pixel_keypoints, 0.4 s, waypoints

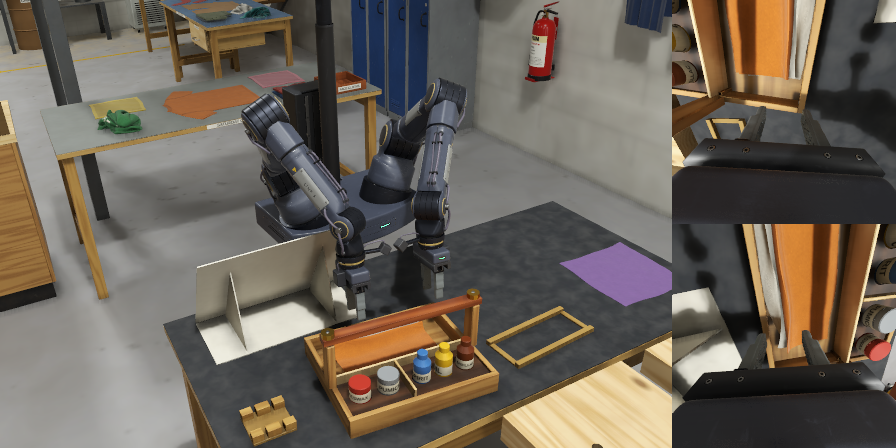R 49 209 1582, 10 93 34, 35 29 -89, 51. L 246 165 1645, 9 93 35, -36 -29 89, 50. Base. Camera 1060, -4 -88 -48

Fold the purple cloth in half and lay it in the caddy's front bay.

R570534526565589528579608530 L642505528634559530650576533 B500500500
